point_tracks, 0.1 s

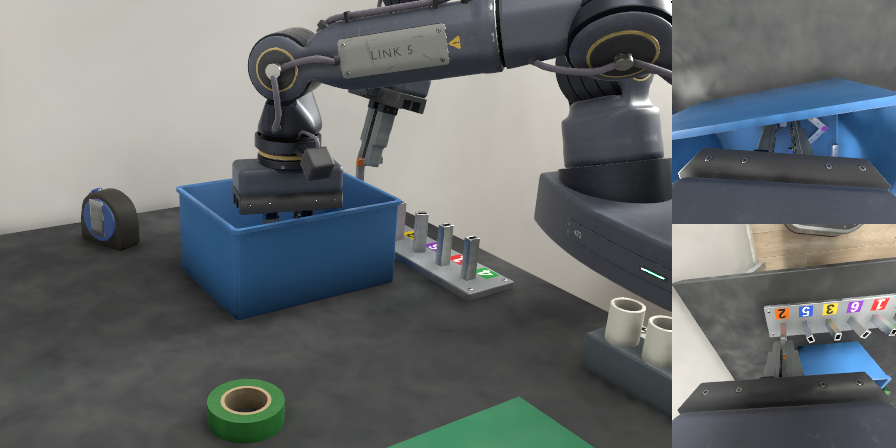R 45 -91 1027, -26 95 20, 54 31 -78, 5. L -56 47 849, -4 93 36, -95 7 -29, 19. Camera 1222, 4 -93 -35
0: (392.9, 67.1, 1.003)
1: (363.3, 152.9, 1.037)
2: (374.1, 157.4, 1.017)
10: (286.8, 161.8, 0.807)
11: (267.9, 267.2, 0.844)
12: (302.0, 264.1, 0.855)

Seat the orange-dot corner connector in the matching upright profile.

0: (392.3, 76.2, 1.007)
1: (364.1, 161.8, 1.039)
2: (372.6, 165.5, 1.023)
10: (287.1, 165.9, 0.810)
11: (268.5, 270.9, 0.846)
12: (302.4, 267.6, 0.858)
